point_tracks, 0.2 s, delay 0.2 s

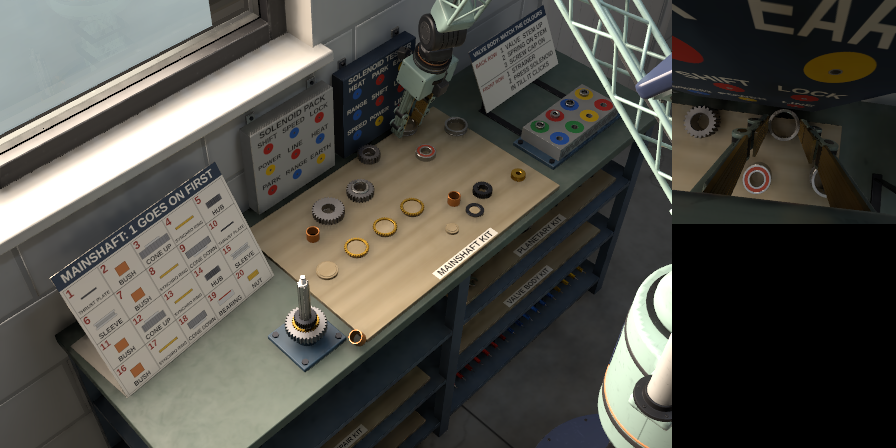R 187 -264 2262, -16 52 84, 73 -51 45, 59. Camera 1531, -2 -68 -74
0: (418.2, 91.2, 2.161)
1: (396.5, 128.1, 2.245)
2: (417.6, 114.1, 2.280)

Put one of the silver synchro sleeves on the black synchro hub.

0: (418.3, 84.5, 2.124)
1: (397.5, 121.4, 2.209)
2: (416.2, 108.9, 2.241)
